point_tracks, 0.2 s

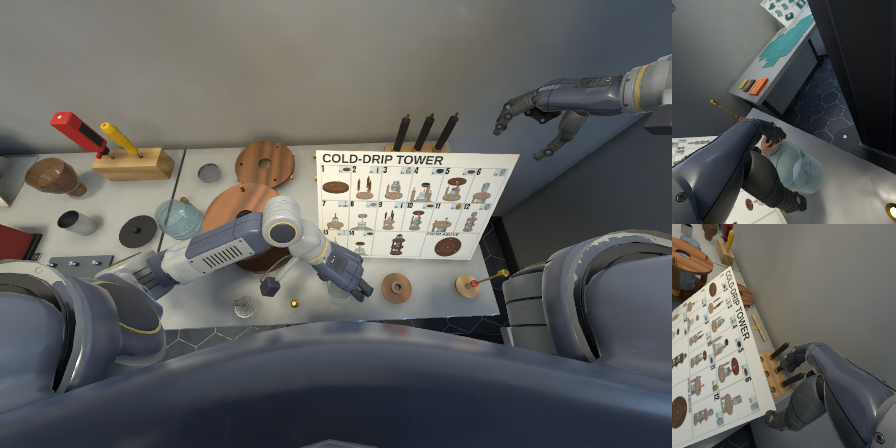R 348 -158 454, -4 37 93, -68 -69 25, 67, tips 15 5 124, 24 88 125, 6 88 126, -10 40 66, -21 39 59. L 14 141 562, 5 43 90, -89 -40 24, 88, tips 15 5 124, 24 -98 126, 7 -98 125, -10 -40 66, -22 -39 59. Base. Head -3 66. Camera 662, 0 -41 -91
0: (583.1, 80.0, 0.343)
1: (540.7, 153.3, 0.443)
2: (500.4, 125.1, 0.465)
3: (0.015, 0.005, 0.124)
4: (0.024, 0.088, 0.125)
5: (0.006, 0.088, 0.126)
6: (-0.010, 0.040, 0.066)
7: (-0.021, 0.039, 0.059)
10: (339.4, 270.7, 0.453)
11: (320.6, 273.5, 0.574)
12: (362.2, 294.6, 0.549)
13: (0.015, 0.005, 0.124)
14: (0.024, -0.098, 0.126)
15: (0.007, -0.098, 0.125)
16: (-0.010, -0.040, 0.066)
17: (-0.022, -0.039, 0.059)
base: (0.000, 0.000, 0.000)
head: (-0.051, 1.150)

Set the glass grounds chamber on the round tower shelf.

0: (583.0, 80.0, 0.343)
1: (540.6, 153.2, 0.443)
2: (500.3, 125.1, 0.465)
3: (0.015, 0.006, 0.124)
6: (-0.010, 0.040, 0.065)
10: (339.2, 271.1, 0.456)
11: (320.6, 273.8, 0.577)
12: (361.9, 294.8, 0.552)
14: (0.024, -0.098, 0.125)
17: (-0.021, -0.039, 0.059)
